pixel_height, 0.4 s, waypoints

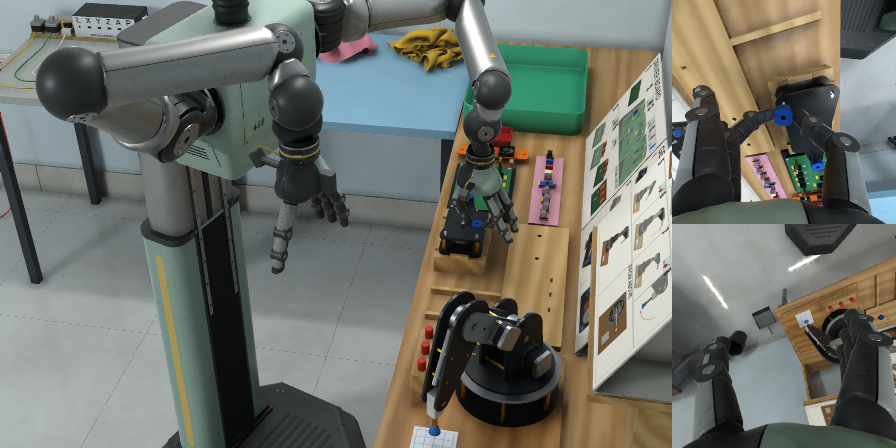R -81 896 1242, 0 100 -1, 54 0 84, 126, tips 0 -75 145, 23 74 147, 0 74 147, -23 74 147. L 252 1235 1748, -1 100 -2, -85 0 52, 19, tips 0 19 144, 23 -84 143, 0 -18 146, -23 -77 145. Camera 1353, -2 57 82, 100 4 0

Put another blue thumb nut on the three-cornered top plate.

R305236456501500500500i500500500 L476227100500500500485t500487494i500495497m500521491r500500500
